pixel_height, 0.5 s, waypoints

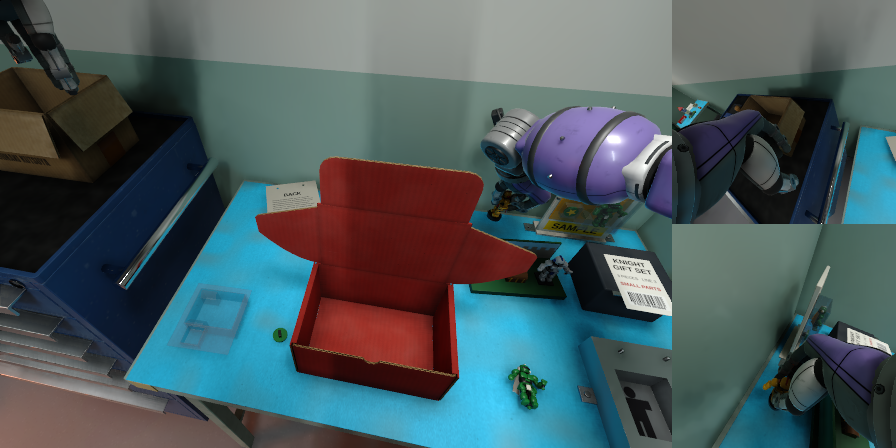R 361 474 508, -10 94 33, 98 14 -12, 16, tips 15 29 124, 24 58 126, 6 61 125, -10 42 56. L -360 185 436, 10 99 -11, 64 -15 -76, 34, tips 15 -22 124, 23 -71 126, 6 -71 125, -10 -40 66. Base. Head -8 47. Camera 556, 0 73 68, 100 0 0

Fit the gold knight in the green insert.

R486200123506435499485t501512497i499493497m500495498r500500500 L064078372500500500499t500500500i500500500m500500500r500500500 B500500500
